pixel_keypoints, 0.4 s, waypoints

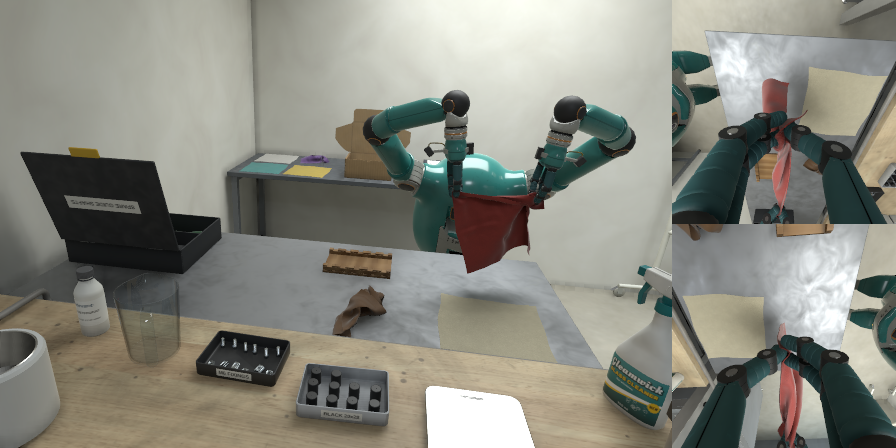R 333 -91 1199, 10 94 33, 16 -35 92, 0, tips 0 -5 146, 12 5 148, -12 6 147. L 546 -71 1170, -17 91 37, -16 34 -93, 0, tips 0 5 146, 12 -5 147, -12 -4 147. Base. Camera 621, 3 -93 -36

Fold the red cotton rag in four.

R618386500t500510496i500492496m500493497 L715395500t500493497i500506497m500506497 B500500500
